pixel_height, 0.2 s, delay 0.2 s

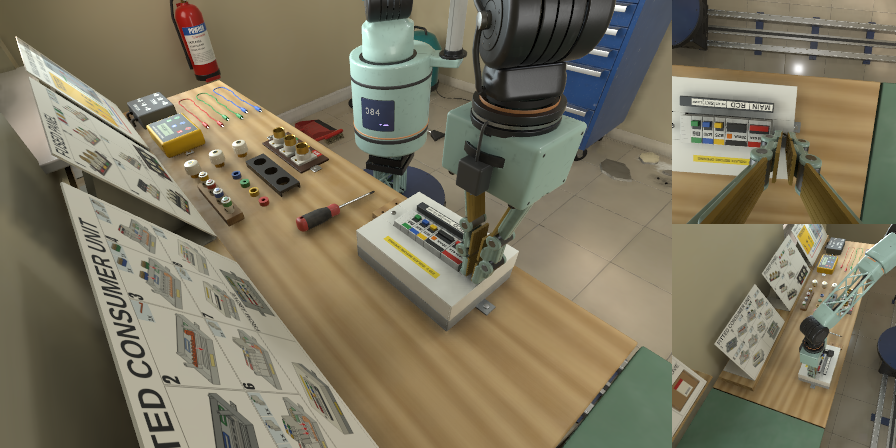R 172 440 366, 0 100 -1, 56 -1 -83, 8. Base. Camera 534, -7 67 73, 100 10 0

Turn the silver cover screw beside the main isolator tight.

R479264094501474500505 B500500500
